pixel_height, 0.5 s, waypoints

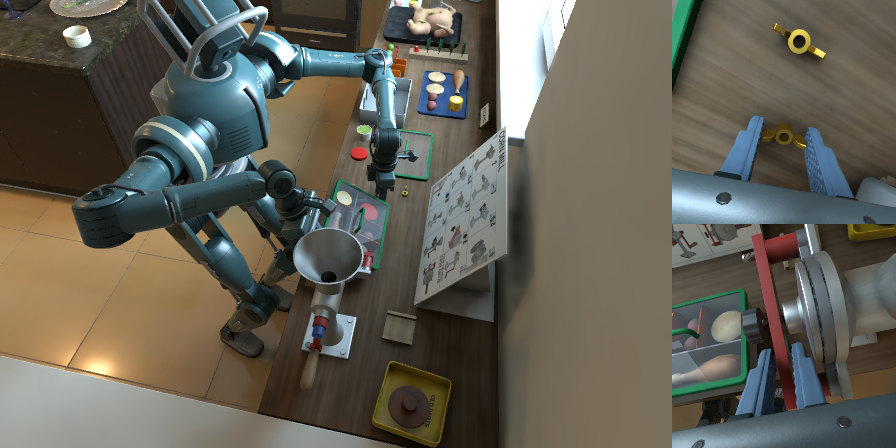R -26 820 629, 41 91 -7, -21 1 -98, 17. L 135 1008 962, -1 100 0, 9 0 -100, 38. Base. Camera 1020, 0 76 65, 100 0 0

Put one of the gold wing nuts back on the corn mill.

R314237230499501500504 L380189043487500503462
